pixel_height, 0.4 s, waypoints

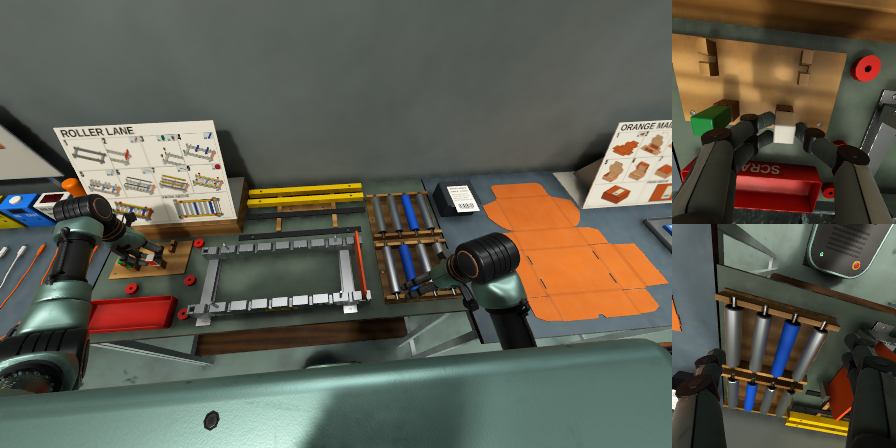R 247 601 231, -1 98 21, -92 7 -38, 126, tips 0 -75 146, 12 74 147, -12 74 147. L -555 672 326, 0 100 0, 99 0 13, 19, tips 0 19 146, 12 -17 147, -12 -18 147. Base. Camera 731, 0 83 56, 100 0 0

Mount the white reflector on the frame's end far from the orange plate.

R431279130500500500500t500500500i500500500m500500500 L147255076500502500481t500466480i500527487m500527487 B500500500
